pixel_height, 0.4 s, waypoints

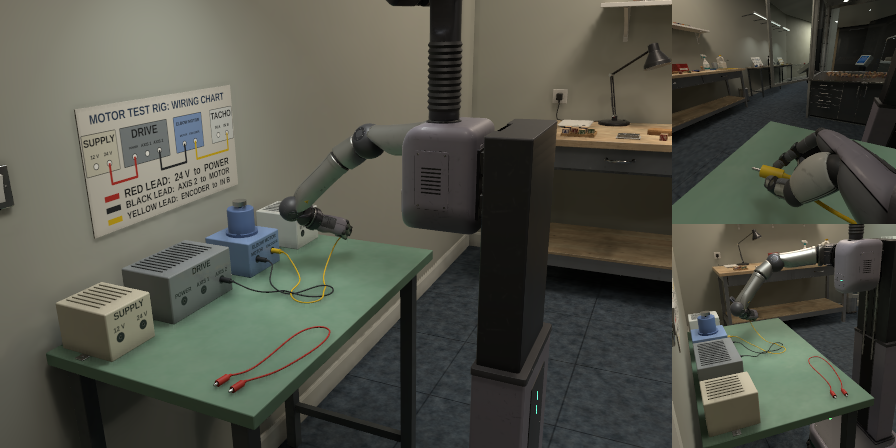R 8 586 1769, 31 65 70, 91 0 -41, 3, tips 13 27 104, 14 48 105, 5 37 53, -9 35 48. Base. Camera 660, -1 30 95, 100 3 0

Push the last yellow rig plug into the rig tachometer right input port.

R344232075500500500497t502511497i501490496m500501499r500501499 B500453499
